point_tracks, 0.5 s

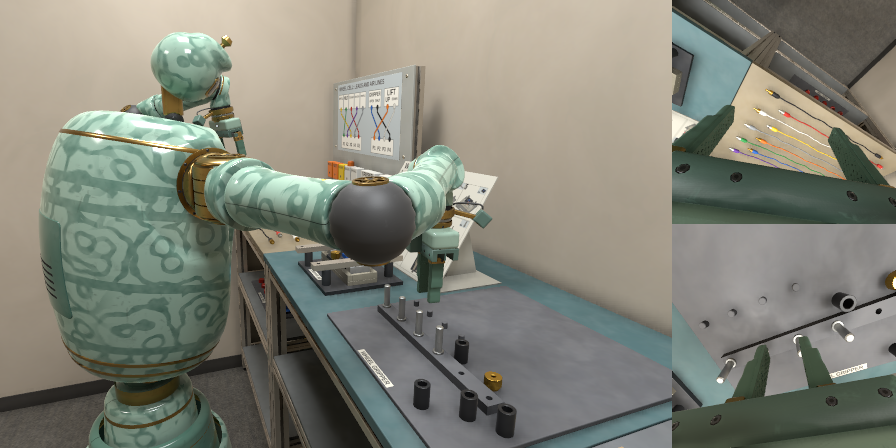R 164 118 750, -1 97 24, 20 24 -95, 35. L -305 -191 1260, 16 92 36, -65 -18 74, 110. Base. Camera 388, 0 -97 -24
0: (431.4, 223.9, 0.721)
1: (421.1, 283.6, 0.776)
2: (433.9, 295.7, 0.724)
10: (222.4, 118.4, 1.217)
11: (222.6, 157.7, 1.308)
12: (243.3, 160.5, 1.212)
base: (0.000, 0.000, 0.000)

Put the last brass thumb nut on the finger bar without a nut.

0: (481.0, 250.6, 0.615)
1: (463.5, 318.2, 0.668)
2: (485.7, 334.6, 0.617)
10: (222.4, 118.4, 1.217)
11: (222.6, 157.6, 1.308)
12: (243.3, 160.6, 1.212)
